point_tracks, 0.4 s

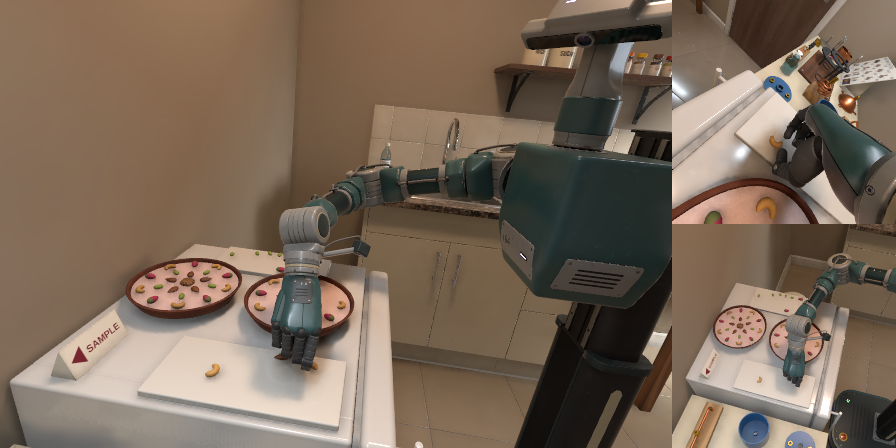R -52 225 570, -9 94 34, 6 35 -94, 8, tips 18 30 106, 18 63 108, 7 43 74, -10 40 66, -21 39 60. Base. Camera 432, 9 -94 -33
0: (309.0, 295.6, 0.529)
1: (304.3, 351.8, 0.583)
2: (303.9, 363.7, 0.557)
3: (0.018, 0.030, 0.106)
4: (0.018, 0.063, 0.108)
5: (0.007, 0.043, 0.074)
6: (-0.010, 0.040, 0.066)
7: (-0.021, 0.039, 0.060)
base: (0.000, 0.000, 0.000)

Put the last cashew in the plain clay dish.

0: (312.0, 307.0, 0.534)
1: (307.1, 361.0, 0.590)
2: (306.8, 374.5, 0.561)
3: (0.018, 0.029, 0.106)
4: (0.018, 0.065, 0.107)
6: (-0.010, 0.040, 0.065)
7: (-0.021, 0.039, 0.059)
